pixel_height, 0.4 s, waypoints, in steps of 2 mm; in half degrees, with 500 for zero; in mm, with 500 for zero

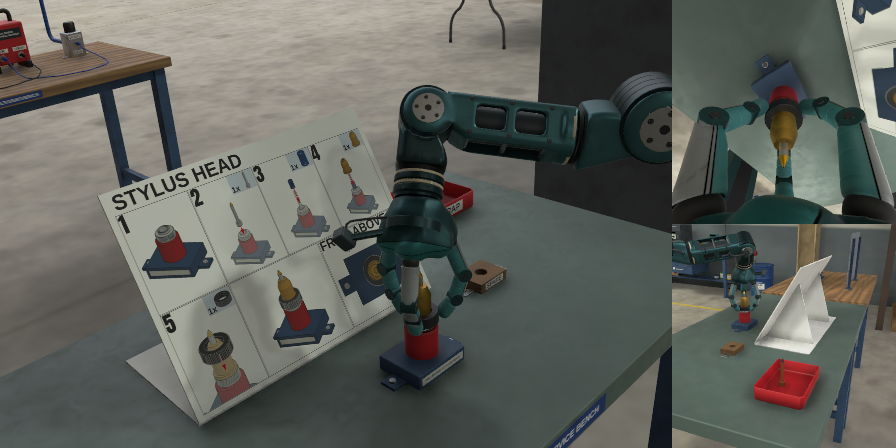R 69 505 783, 1 100 0, 30 0 95, 43, tips 0 -30 153, 25 15 153, -26 15 153. Camera 1448, -3 43 90, 100 8 0

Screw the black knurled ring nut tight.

R420310472500571501512t500493500i506504499m494503499
